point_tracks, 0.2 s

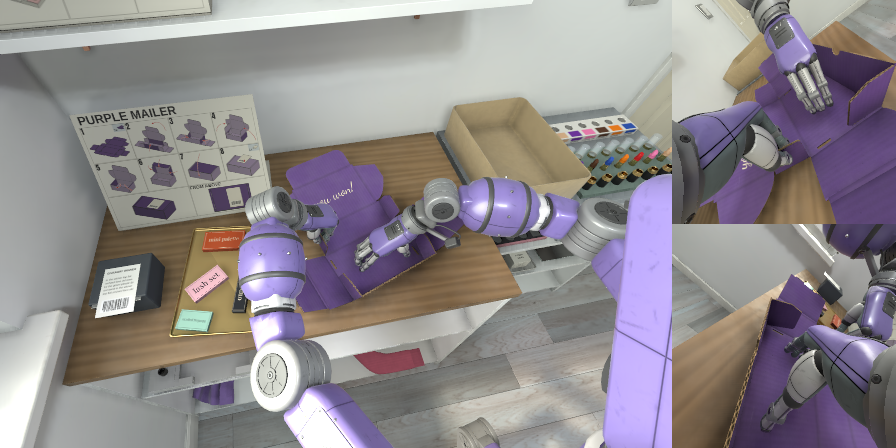R 119 88 814, 2 50 86, -96 25 -12, 96, tips 15 -12 123, 21 106 124, 4 107 125, -12 107 122. L -34 37 817, -4 50 87, -87 40 -27, 0, tips 13 -39 124, 22 -51 126, 5 -52 124, -12 -52 122. Base. Camera 1548, 0 -57 -82
0: (389.5, 235.9, 0.710)
1: (405.5, 252.7, 0.821)
2: (361.0, 264.9, 0.807)
3: (0.015, -0.012, 0.123)
4: (0.021, 0.106, 0.124)
5: (0.004, 0.107, 0.125)
6: (-0.012, 0.107, 0.122)
10: (321.3, 212.3, 0.713)
11: (317.4, 239.5, 0.814)
12: (324.6, 236.1, 0.819)
13: (0.013, -0.039, 0.124)
14: (0.022, -0.051, 0.126)
15: (0.005, -0.052, 0.124)
16: (-0.012, -0.052, 0.122)
base: (0.000, 0.000, 0.000)

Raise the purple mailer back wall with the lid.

0: (388.8, 236.3, 0.711)
1: (404.9, 253.1, 0.821)
2: (360.4, 265.3, 0.807)
3: (0.016, -0.012, 0.124)
10: (321.8, 212.8, 0.713)
11: (316.6, 238.9, 0.816)
12: (323.9, 235.9, 0.821)
13: (0.016, -0.070, 0.109)
14: (0.019, -0.032, 0.117)
15: (0.005, -0.045, 0.121)
16: (-0.013, -0.050, 0.121)
